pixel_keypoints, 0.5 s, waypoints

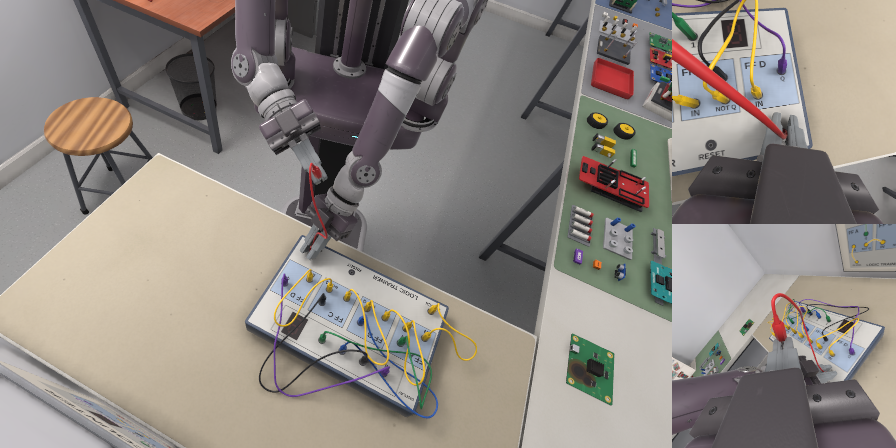R -31 -85 665, 50 87 -1, -87 50 1, 3. L -57 58 838, -50 76 42, -71 -63 31, 11. Base. Camera 806, 12 -55 -83

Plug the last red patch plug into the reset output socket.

R448338500486422500477430500 L503468494470521497484541491 B500501500
